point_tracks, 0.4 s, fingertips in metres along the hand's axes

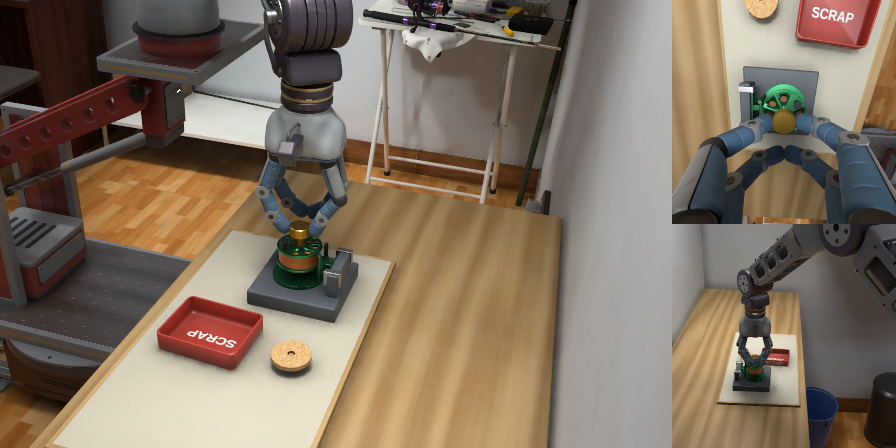R -40 -9 908, -4 86 51, -98 -14 15, 21, tips 19 -18 147, 18 19 146, -18 6 142, -18 -6 142. Base. Camera 561, 4 -86 -51
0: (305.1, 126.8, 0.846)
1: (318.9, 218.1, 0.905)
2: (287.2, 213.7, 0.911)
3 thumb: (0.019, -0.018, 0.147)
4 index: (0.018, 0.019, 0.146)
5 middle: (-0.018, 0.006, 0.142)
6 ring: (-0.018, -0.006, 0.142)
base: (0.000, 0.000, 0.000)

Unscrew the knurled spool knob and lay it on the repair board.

0: (291.5, 127.3, 0.842)
1: (297.7, 213.6, 0.911)
2: (282.3, 220.3, 0.895)
3 thumb: (0.019, -0.002, 0.141)
4 index: (0.018, -0.002, 0.138)
5 middle: (-0.018, -0.001, 0.139)
6 ring: (-0.018, 0.001, 0.138)
